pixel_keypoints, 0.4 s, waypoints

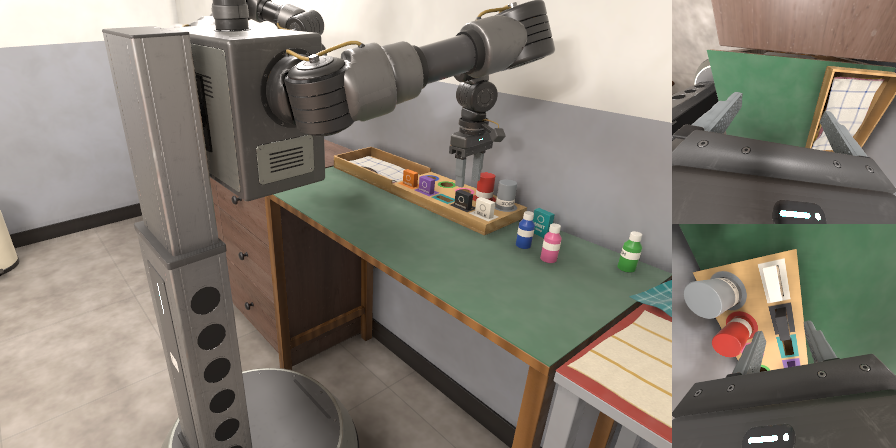R 333 -114 1200, 3 90 44, -78 29 -55, 54. L -69 -301 1466, 2 90 44, 88 -22 41, 110. Base. Camera 547, -2 -90 -44

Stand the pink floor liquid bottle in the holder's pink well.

R646359431651426438646443418 L475294500
